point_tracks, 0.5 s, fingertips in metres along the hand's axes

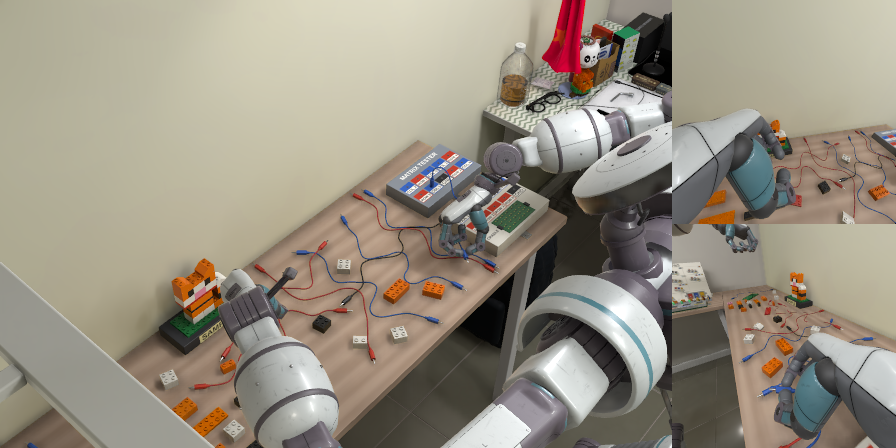R 308 78 2115, 9 98 16, -99 10 -5, 0, tips 25 44 133, 28 69 136, 9 56 79. L -132 153 1719, 39 30 87, 74 45 -50, 8, tips 25 -38 133, 26 -78 135, 9 -54 93. Camera 1560, -1 -73 -68
0: (459.1, 206.2, 2.095)
1: (466.7, 254.7, 2.116)
2: (458.5, 255.5, 2.115)
3 thumb: (0.025, 0.044, 0.133)
4 index: (0.028, 0.069, 0.136)
5 middle: (0.009, 0.056, 0.079)
10: (237.5, 286.2, 1.615)
11: (272.5, 304.4, 1.712)
12: (262.6, 297.4, 1.726)
13 thumb: (0.025, -0.038, 0.133)
14 index: (0.026, -0.078, 0.135)
15 middle: (0.009, -0.054, 0.093)

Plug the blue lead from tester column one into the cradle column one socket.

0: (464.1, 188.2, 2.031)
1: (468.7, 232.4, 2.090)
2: (460.2, 232.8, 2.092)
3 thumb: (0.025, 0.053, 0.129)
4 index: (0.029, 0.061, 0.131)
5 middle: (0.009, 0.056, 0.078)
10: (237.5, 286.3, 1.615)
11: (272.6, 304.6, 1.712)
12: (262.5, 297.4, 1.726)
13 thumb: (0.024, -0.037, 0.133)
14 index: (0.026, -0.078, 0.136)
15 middle: (0.008, -0.054, 0.094)
